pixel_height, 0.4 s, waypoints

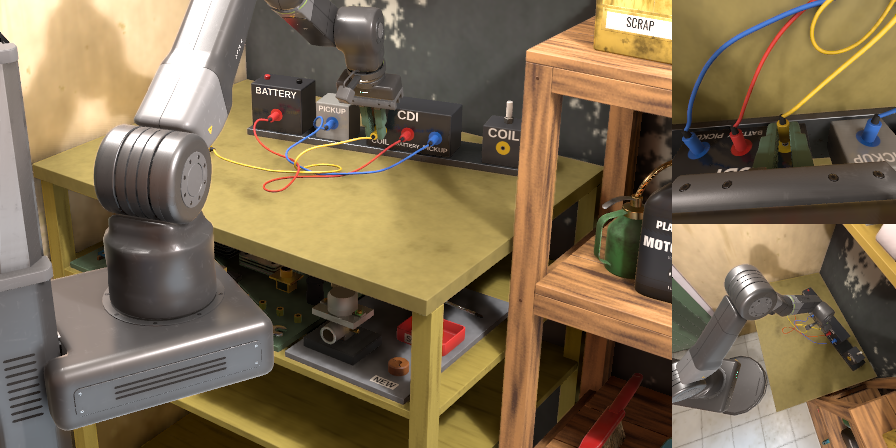R 70 755 1963, 13 95 28, -92 1 40, 12. Base. Camera 811, 0 43 90, 100 1 0

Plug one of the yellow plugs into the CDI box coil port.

R378127057500500500488
